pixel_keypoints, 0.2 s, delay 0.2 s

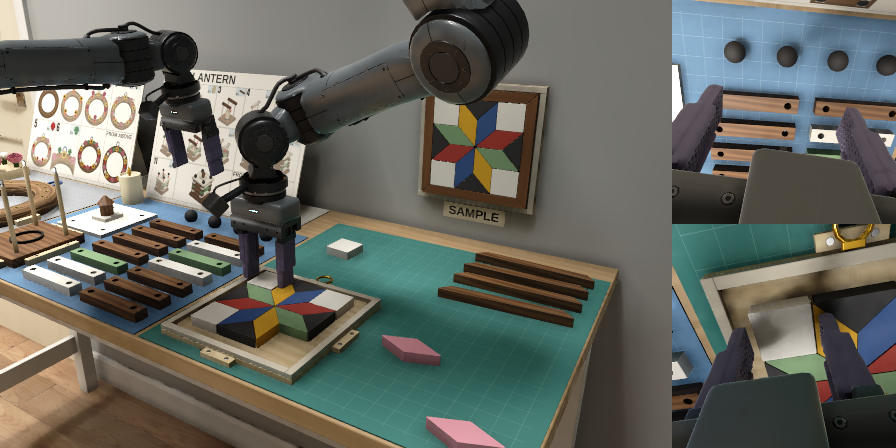R -103 75 887, 0 94 35, 85 18 -50, 55. L -263 -116 1107, 10 88 47, 79 22 -58, 94. Base. Camera 1219, -1 -94 -35

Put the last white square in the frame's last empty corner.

R428459499411561501452579498 L348316500
